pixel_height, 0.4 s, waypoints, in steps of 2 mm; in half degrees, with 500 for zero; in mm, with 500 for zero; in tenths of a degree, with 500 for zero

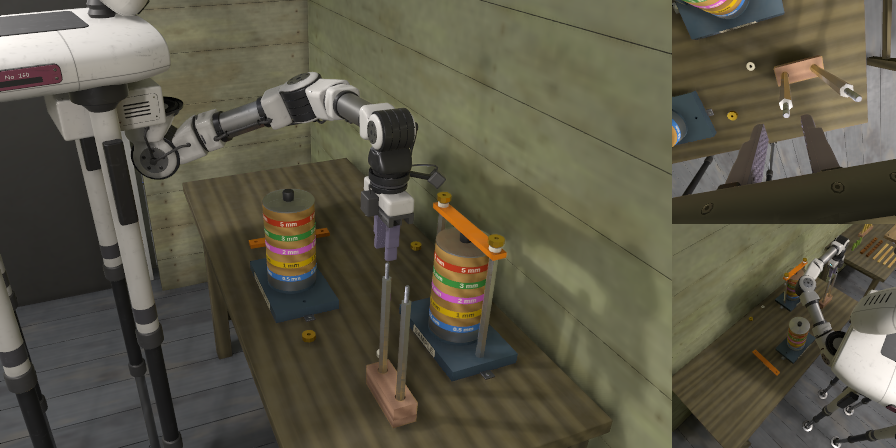R 88 573 942, 0 100 0, 34 0 -94, 36. Base. Camera 1673, 0 49 87, 100 0 0

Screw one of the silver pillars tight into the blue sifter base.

R386285508500498499500 B500500500
